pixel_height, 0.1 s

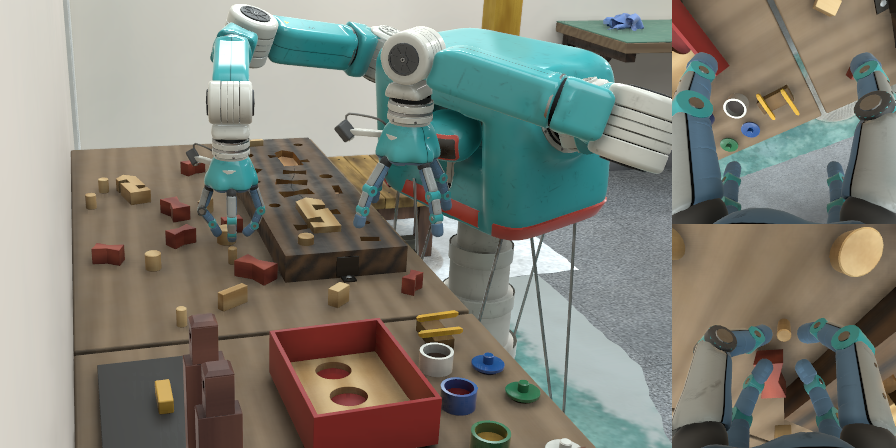R -156 538 1365, 0 100 1, 99 0 12, 33, tips 0 -23 123, 24 0 123, 0 24 123, -23 0 123. L 105 416 1142, 0 100 0, -53 0 85, 126, tips 0 73 123, 73 0 123, 0 -73 123, -73 0 123. Base. Camera 599, 1 36 93, 100 -3 0

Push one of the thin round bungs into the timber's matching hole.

R231241038500500500492t500505500i496500500m500496500r505500500 L403210182500500500500 B500500500
